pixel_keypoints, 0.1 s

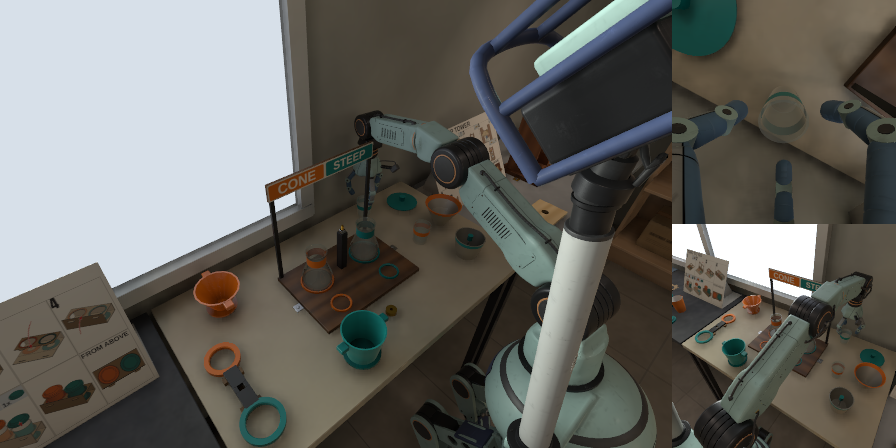R 102 -104 1295, 0 77 64, -72 44 -53, 76, tips 0 -46 147, 40 23 147, -40 23 146. Base. Camera 841, 0 -77 -64

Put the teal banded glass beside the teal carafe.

R530415510538451512517470508i500500500m500500500 B500500500
